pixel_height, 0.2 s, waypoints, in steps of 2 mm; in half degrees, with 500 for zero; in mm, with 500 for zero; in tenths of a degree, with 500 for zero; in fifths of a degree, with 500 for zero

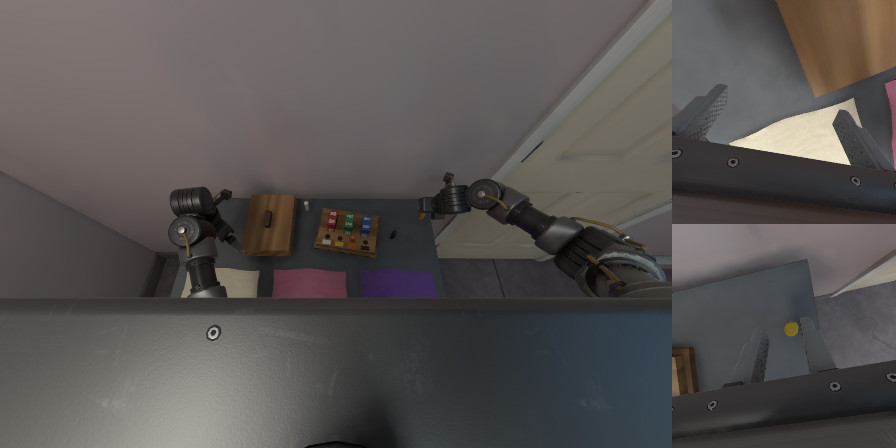R 325 741 441, 0 91 42, 100 0 0, 34. L -354 710 316, 0 100 0, 78 0 -63, 110. Base. Head 0 63. Camera 1620, 0 89 45, 100 0 0

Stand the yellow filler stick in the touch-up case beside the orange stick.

R425209432500501500500 L226236455 B500500500
